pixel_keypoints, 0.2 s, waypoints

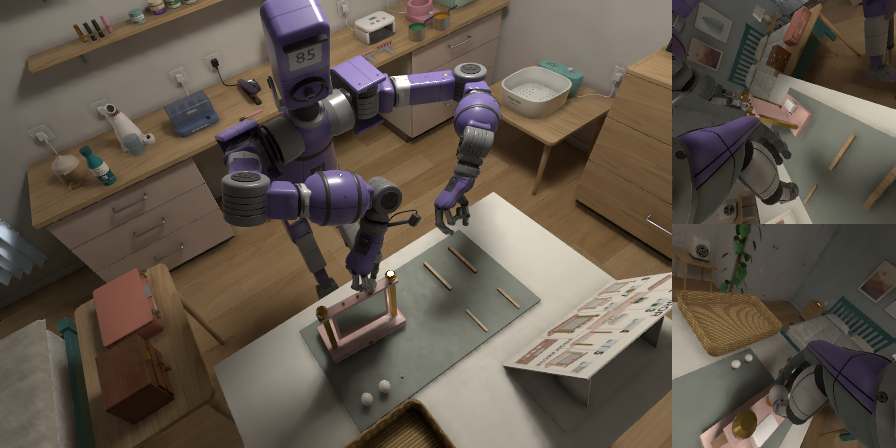R 82 137 964, 16 64 75, -58 67 -45, 17, tips 14 32 124, 25 63 125, 7 64 125, -10 43 56. L 322 4 1066, 38 85 38, 89 -44 10, 34, tips 15 -22 125, 24 -71 126, 7 -71 125, -10 -40 66. Base. Camera 1087, -15 -64 -75

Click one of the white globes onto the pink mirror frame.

R528542503538575505528595502t500499500i500501500m500501500r500500500 L607443499626496499612507499t500500500i500500500r500499500 B500500500
